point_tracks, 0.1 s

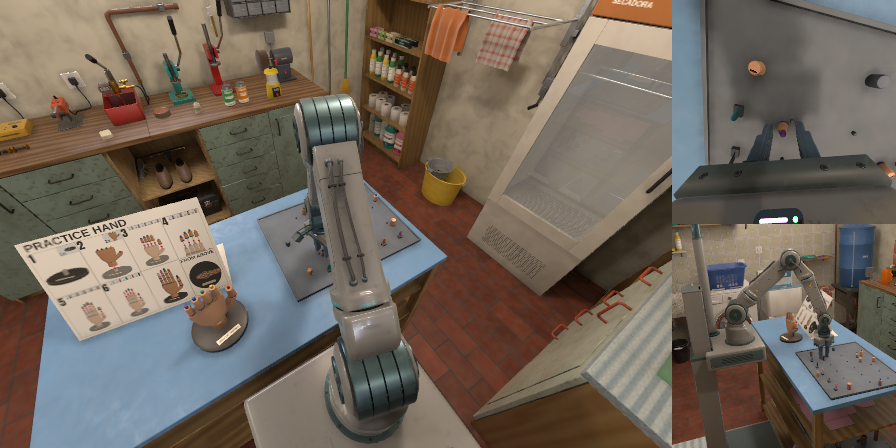R -47 93 924, 1 67 74, -73 -50 47, 32. Base. Camera 777, 0 -68 -74
0: (319.6, 226.7, 0.836)
1: (326.8, 253.8, 0.912)
2: (316.2, 245.5, 0.936)
base: (0.000, 0.000, 0.000)

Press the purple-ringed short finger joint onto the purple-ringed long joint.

0: (319.7, 227.9, 0.839)
1: (326.8, 254.7, 0.916)
2: (316.2, 246.4, 0.940)
